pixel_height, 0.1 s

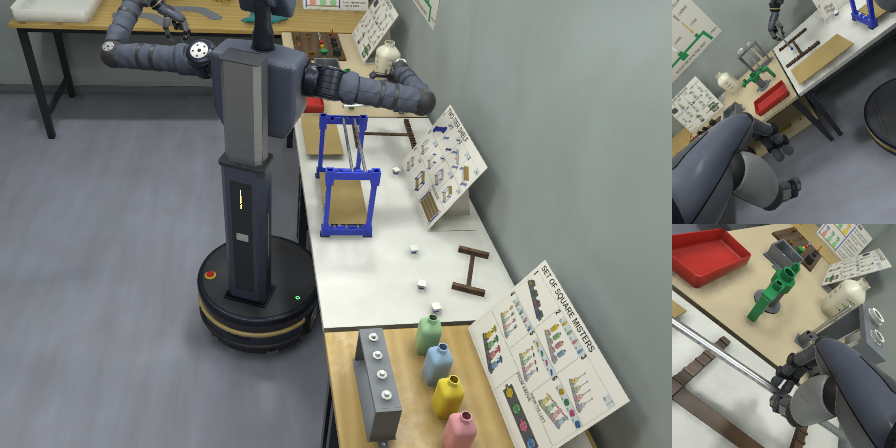R 283 1097 2164, 0 100 0, -19 0 98, 7, tips 16 34 124, 24 57 126, 6 56 125, -10 41 61, -21 40 55. L -561 883 2164, 1 100 0, -99 1 -16, 28, tips 15 -26 124, 23 -68 125, 7 -68 126, -10 -40 66, -21 -39 60. Base. Camera 1222, 5 63 77, 100 -8 0

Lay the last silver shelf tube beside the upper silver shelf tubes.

R380097161500482500493t500505499i500498499m500497499r500500500l500500500 L176038339500500500499t500500500i500500500m501500500r500500500l501500499 B500500500
